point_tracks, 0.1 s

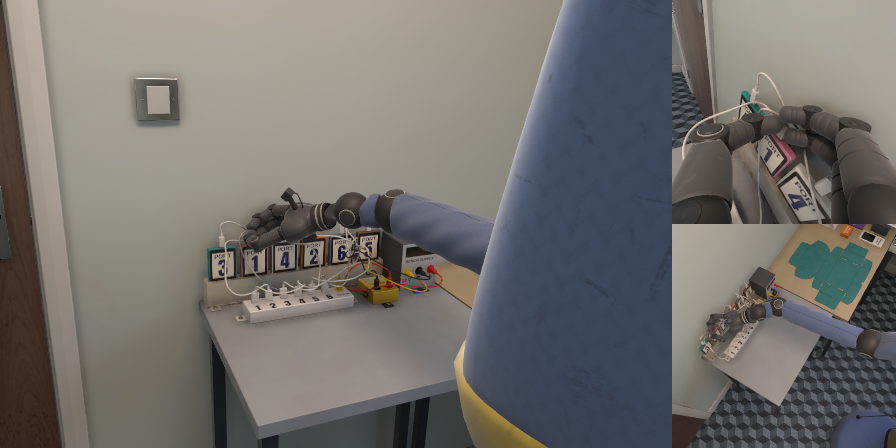R -195 20 1311, -87 18 45, 29 -55 78, 0, tips 0 -12 161, 15 3 158, -15 11 161. Base. Camera 602, 4 -95 -31
0: (293.7, 222.1, 1.256)
1: (248.0, 234.0, 1.303)
2: (251.5, 229.1, 1.318)
3: (0.000, -0.012, 0.161)
4: (0.015, 0.003, 0.158)
5: (-0.015, 0.011, 0.161)
base: (0.000, 0.000, 0.000)

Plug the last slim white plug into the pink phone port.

0: (294.7, 226.7, 1.259)
1: (249.0, 238.8, 1.305)
2: (252.5, 233.8, 1.321)
3: (0.000, 0.007, 0.147)
4: (0.015, -0.005, 0.153)
5: (-0.015, -0.006, 0.152)
